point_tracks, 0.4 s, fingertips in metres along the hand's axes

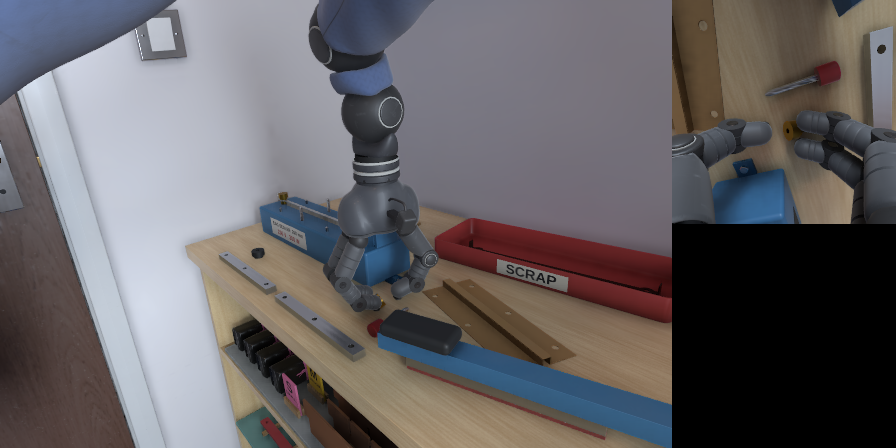R 69 107 635, 9 93 34, -95 19 -25, 22, tips 0 -23 159, 15 21 160, -15 22 160. Camera 339, -10 -93 -35
0: (378.4, 219.5, 0.593)
1: (396.8, 294.6, 0.640)
2: (369.5, 301.4, 0.629)
3 thumb: (0.000, -0.023, 0.159)
4 index: (0.015, 0.021, 0.160)
5 middle: (-0.015, 0.022, 0.160)

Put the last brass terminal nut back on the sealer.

0: (378.9, 226.2, 0.596)
1: (397.1, 300.4, 0.643)
2: (370.3, 307.3, 0.632)
3 thumb: (0.000, -0.024, 0.159)
4 index: (0.015, 0.021, 0.161)
5 middle: (-0.015, 0.021, 0.160)
